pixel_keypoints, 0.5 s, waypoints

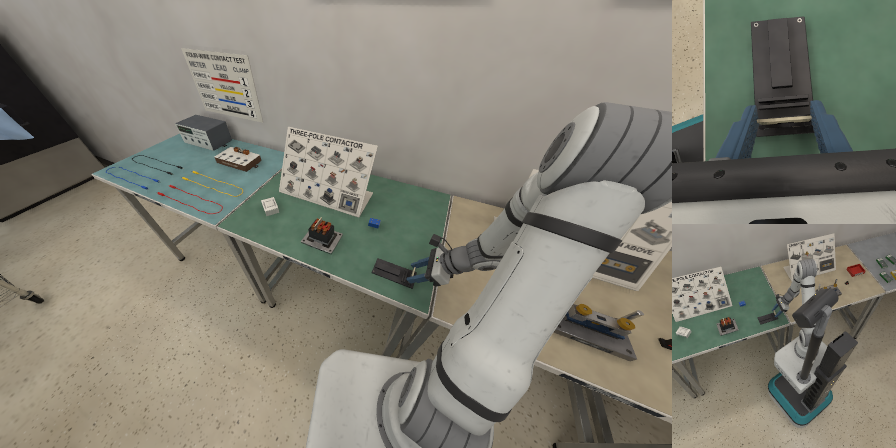R 256 160 738, -54 37 76, 43 -65 63, 50. Base. Head 9 46. Camera 687, 0 -69 -72

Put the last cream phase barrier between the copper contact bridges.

R584520470553548484557527473 B500500501
